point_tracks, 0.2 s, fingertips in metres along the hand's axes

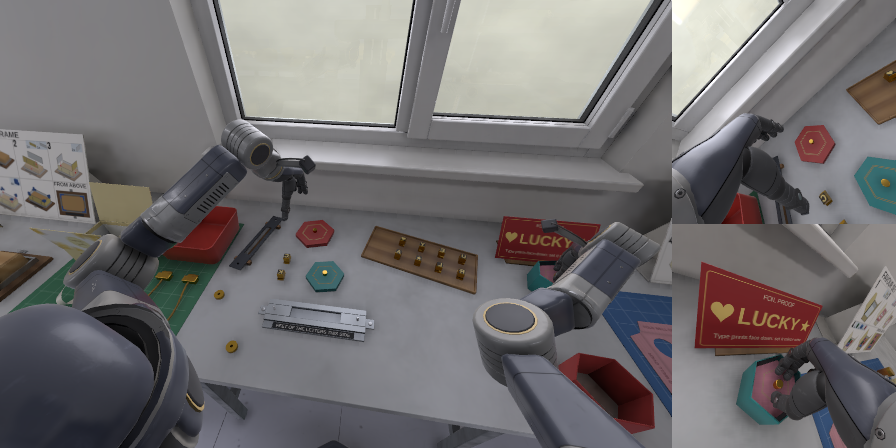R 581 127 658, 1 72 69, 73 -48 48, 23, tips 15 27 124, 24 65 126, 6 65 126, -10 42 59, -22 40 55. L -109 -57 668, 0 74 67, -30 64 -71, 96, tips 15 12 123, 21 -106 124, 4 -106 125, -13 -107 122, -28 -104 102. Base. Camera 605, 0 -74 -67
0: (591.1, 240.8, 0.575)
1: (556.7, 276.8, 0.648)
2: (561.7, 267.2, 0.669)
3 thumb: (0.015, 0.027, 0.124)
4 index: (0.024, 0.065, 0.126)
5 middle: (0.006, 0.065, 0.126)
6 ring: (-0.010, 0.042, 0.059)
7 little: (-0.022, 0.040, 0.055)
10: (287.9, 159.8, 0.588)
11: (284.0, 214.9, 0.627)
12: (302.3, 189.3, 0.709)
13 thumb: (0.015, 0.012, 0.123)
14 index: (0.021, -0.106, 0.124)
15 middle: (0.004, -0.106, 0.125)
16 ring: (-0.013, -0.107, 0.122)
17 little: (-0.028, -0.104, 0.102)
base: (0.000, 0.000, 0.000)

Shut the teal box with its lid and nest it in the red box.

0: (591.7, 239.7, 0.573)
1: (557.2, 275.7, 0.646)
2: (562.2, 266.4, 0.667)
3 thumb: (0.015, 0.028, 0.124)
5 middle: (0.006, 0.065, 0.125)
6 ring: (-0.010, 0.040, 0.064)
7 little: (-0.022, 0.041, 0.056)
10: (288.0, 159.8, 0.588)
11: (284.0, 214.9, 0.627)
12: (302.4, 189.3, 0.709)
